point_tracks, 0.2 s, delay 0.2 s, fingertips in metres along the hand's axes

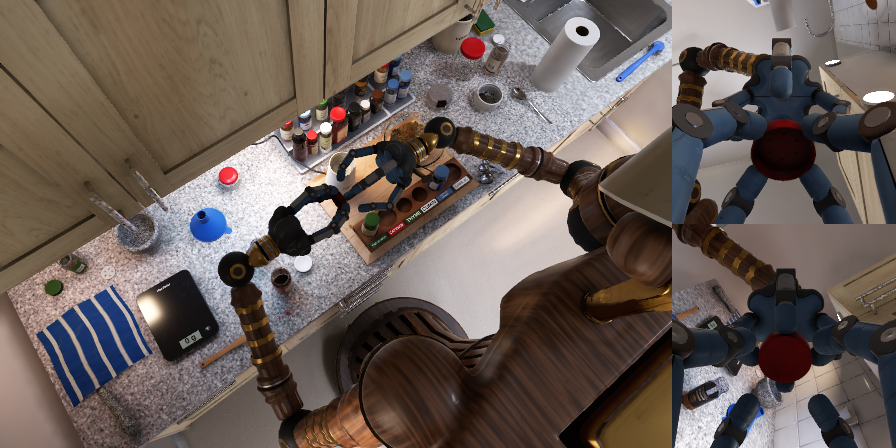R 43 -80 1095, -80 56 -22, -57 -82 -1, 70, tips 0 -45 179, 45 0 179, 0 45 178, -45 0 179. L -1 -52 1085, 80 -55 24, -54 -49 68, 48, tips 0 33 179, 33 0 178, -1 -35 178, -34 0 178. Base. Camera 1333, 3 -34 -94
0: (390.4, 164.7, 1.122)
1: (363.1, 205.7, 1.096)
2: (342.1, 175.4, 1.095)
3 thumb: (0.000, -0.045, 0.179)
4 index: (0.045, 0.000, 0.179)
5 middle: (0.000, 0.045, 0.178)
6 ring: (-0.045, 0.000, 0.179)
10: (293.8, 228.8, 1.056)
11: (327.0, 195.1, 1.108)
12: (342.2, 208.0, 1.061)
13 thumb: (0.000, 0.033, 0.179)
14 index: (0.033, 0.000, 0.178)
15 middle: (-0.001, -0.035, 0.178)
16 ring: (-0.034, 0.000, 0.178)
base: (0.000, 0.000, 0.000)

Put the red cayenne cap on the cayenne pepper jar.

0: (390.2, 164.9, 1.122)
1: (362.6, 205.7, 1.095)
2: (341.9, 175.4, 1.094)
3 thumb: (0.000, -0.044, 0.179)
10: (294.2, 228.9, 1.056)
11: (329.0, 196.2, 1.101)
12: (340.9, 206.5, 1.065)
13 thumb: (-0.001, 0.018, 0.172)
14 index: (0.012, -0.001, 0.168)
15 middle: (0.000, -0.013, 0.169)
16 ring: (-0.016, 0.000, 0.170)
